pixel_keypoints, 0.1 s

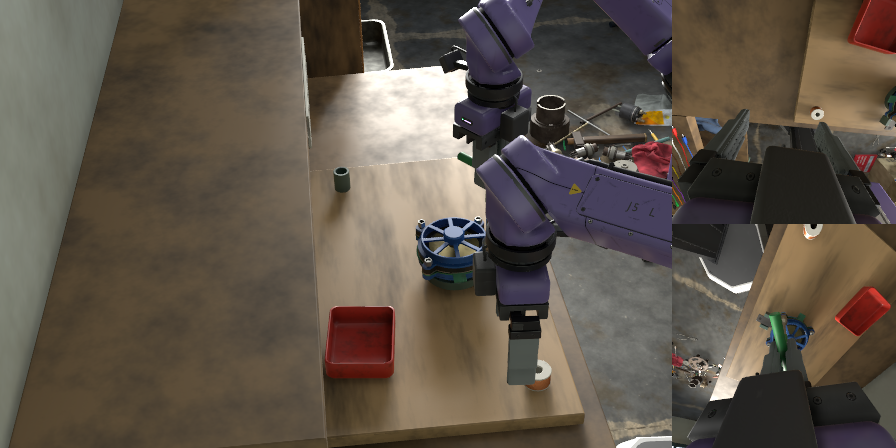R 203 -64 1293, 6 78 62, -74 45 -49, 11. L 195 125 1073, 7 78 62, 2 -62 79, 94. Base. Camera 982, -7 -78 -62

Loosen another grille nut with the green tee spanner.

R654310500654420500651433500 L681544500 B500500500
